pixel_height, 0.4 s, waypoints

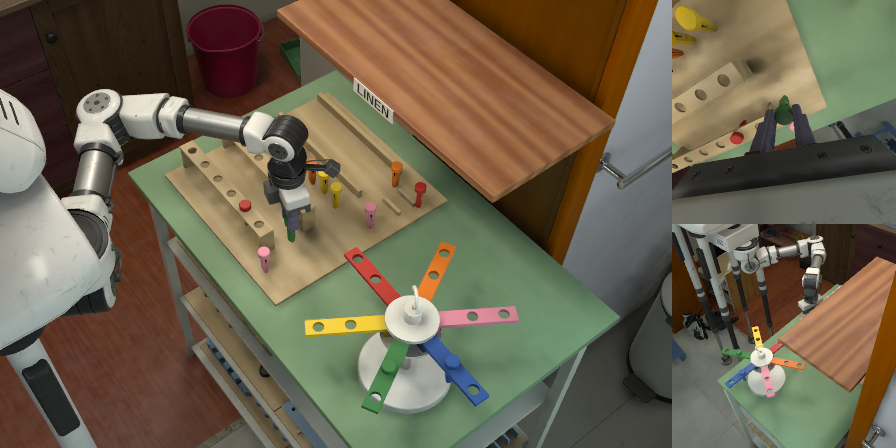R -79 1272 1056, 0 100 0, 38 0 -93, 23. Camera 1411, 1 77 63, 100 -1 0

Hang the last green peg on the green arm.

R314241218500500500477
